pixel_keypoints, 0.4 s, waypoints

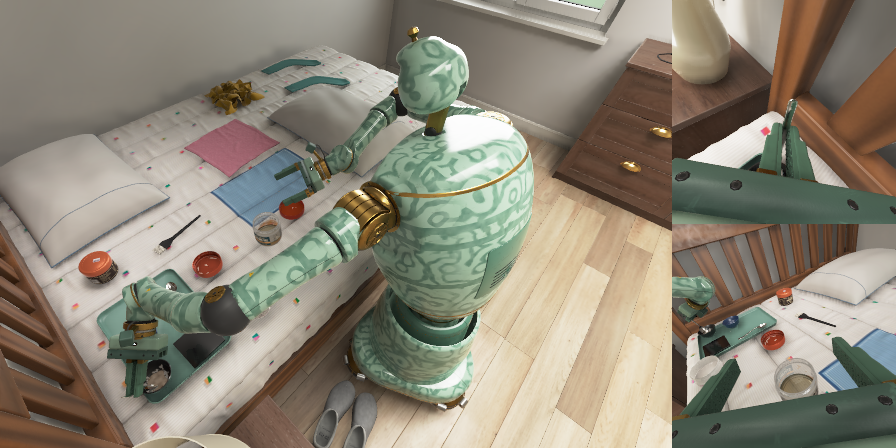R -165 -110 1021, -90 43 3, -32 -72 61, 110. L -453 374 743, -3 99 -11, -100 -3 0, 7. Base. Camera 923, 2 -65 -76

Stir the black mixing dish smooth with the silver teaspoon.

R481422499451467499442426499 L299669486287743516295745512 B500500499
